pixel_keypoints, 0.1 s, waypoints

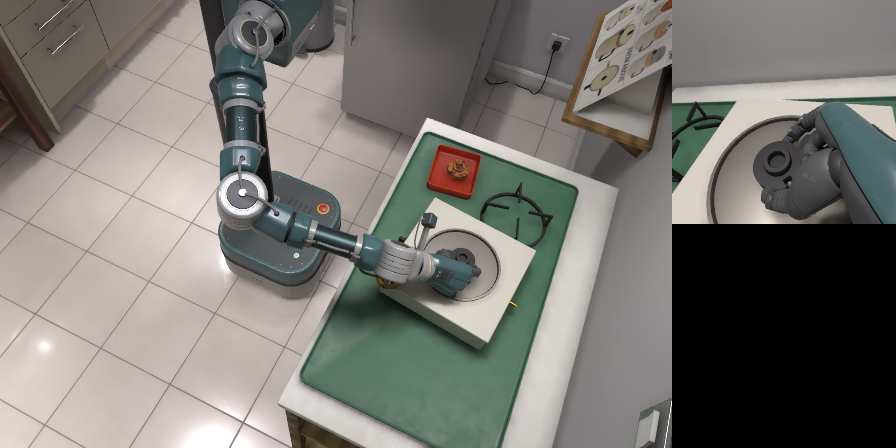R 281 82 1257, 37 -15 92, 83 49 -25, 33, tips 15 14 124, 14 79 125, 6 45 63, -10 42 56, -22 42 51. Base. Camera 1216, 3 -52 -85

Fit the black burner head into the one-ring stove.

R614572500611542501636563499t500491500i500507500m500499502r500500502l500499501 B500501500
